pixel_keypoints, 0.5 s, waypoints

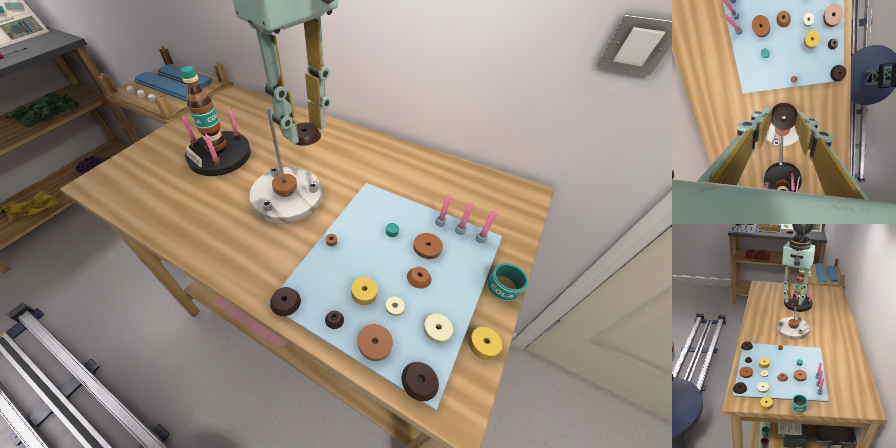R -58 -181 562, 4 65 76, -74 54 -41, 48. Camera 567, -3 -64 -76

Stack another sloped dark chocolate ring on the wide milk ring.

R415182540444287531416305536
